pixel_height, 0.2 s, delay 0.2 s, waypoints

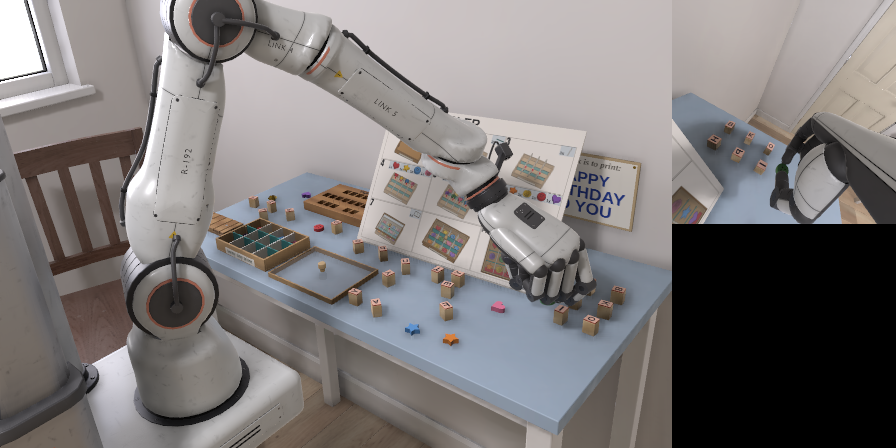R 293 566 839, 12 99 7, 71 -4 -70, 6, tips 24 47 155, 25 83 157, 9 64 89, -14 61 80, -31 59 72. Base. Camera 623, -4 43 90, 100 8 0

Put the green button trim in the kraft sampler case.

R487276071499499501494t500507497i501493497m500499501r500500500l501500500 B500500500
